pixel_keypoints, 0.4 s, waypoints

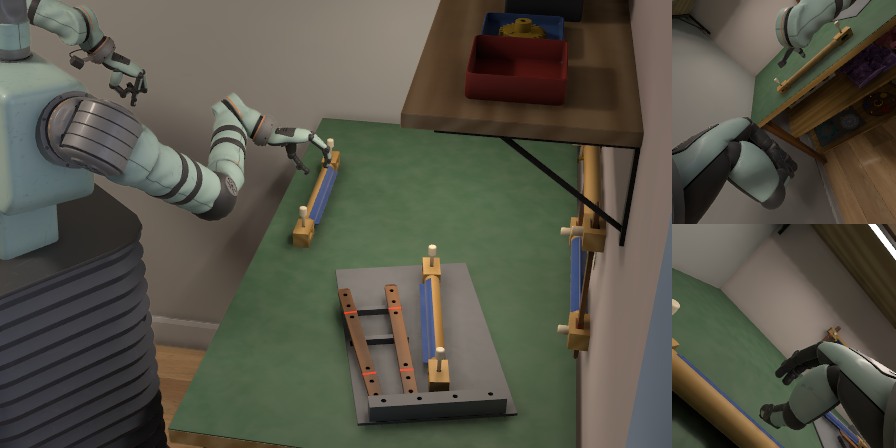R -43 -122 2082, 47 78 40, 86 -32 -39, 35, tips 13 15 104, 20 63 106, 5 63 105. L -447 -269 2194, 1 85 53, -99 7 -8, 0, tips 18 -37 68, 15 -39 104, 5 -37 63. Base. Camera 1084, -1 -85 -53

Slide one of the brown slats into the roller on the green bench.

R450318491466397492491383490t500500500i500500500m500499500 L291240500293317500302316500t500499500i500499500m500500500 B500500500
